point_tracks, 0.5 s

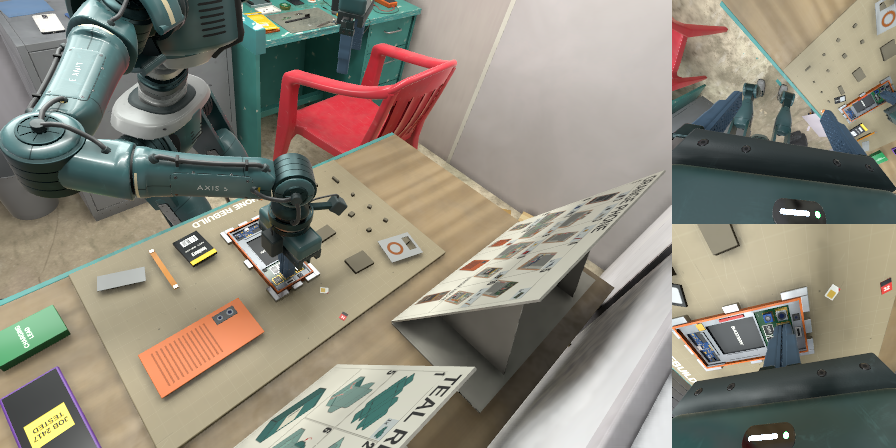R -88 80 722, -13 68 72, 65 61 -46, 0. L 28 -338 798, -12 68 72, -24 68 -69, 110. Base. Camera 614, 12 -68 -72
0: (289.2, 221.8, 0.635)
1: (282.8, 263.6, 0.726)
2: (289.5, 271.1, 0.717)
10: (358.8, -13.5, 0.711)
11: (341.4, 66.8, 0.753)
12: (355.8, 41.2, 0.842)
base: (0.000, 0.000, 0.000)

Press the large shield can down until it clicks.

0: (289.1, 226.6, 0.643)
1: (282.0, 266.5, 0.736)
2: (290.2, 275.6, 0.724)
